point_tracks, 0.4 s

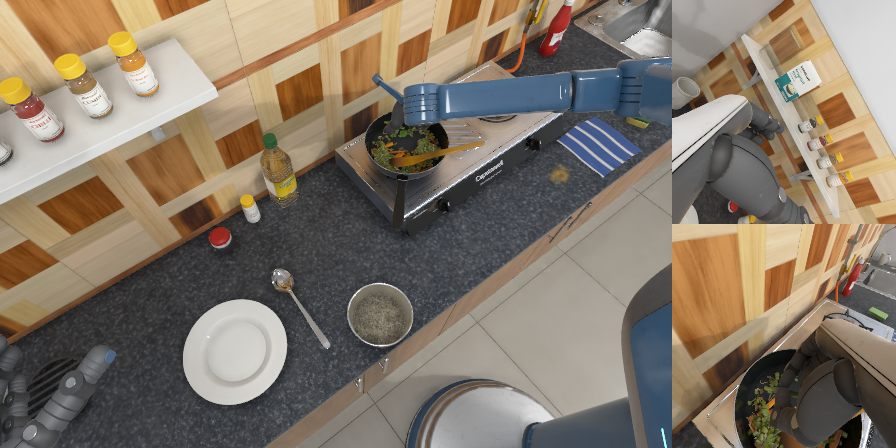R 159 -277 1190, -34 31 89, 59 -67 46, 0, tips 24 53 155, 26 76 157, 9 63 92, -14 59 82, -30 59 74. L -321 140 455, 15 -86 49, 96 1 -28, 136, tips 21 15 175, 30 -148 177, 6 -149 178, -18 -150 173, -40 -147 146. Camera 1123, -5 -51 -86
0: (413.9, 99.2, 1.084)
1: (390.3, 125.7, 1.185)
2: (394.0, 121.7, 1.195)
3: (0.024, 0.053, 0.155)
4: (0.026, 0.076, 0.157)
5: (0.009, 0.063, 0.092)
6: (-0.014, 0.059, 0.082)
7: (-0.030, 0.059, 0.074)
10: (-30.1, 484.6, 0.396)
11: (93.2, 361.6, 0.433)
12: (-18.5, 347.6, 0.477)
13: (0.021, 0.015, 0.175)
14: (0.030, -0.148, 0.177)
15: (0.006, -0.149, 0.178)
16: (-0.018, -0.150, 0.173)
17: (-0.040, -0.147, 0.146)

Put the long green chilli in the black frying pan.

0: (415.9, 113.6, 1.152)
1: (393.9, 136.8, 1.255)
2: (397.7, 132.9, 1.264)
3: (0.025, 0.057, 0.153)
4: (0.027, 0.072, 0.155)
6: (-0.014, 0.060, 0.082)
7: (-0.030, 0.058, 0.075)
10: (-30.3, 484.4, 0.396)
11: (92.8, 361.5, 0.433)
12: (-18.7, 347.4, 0.477)
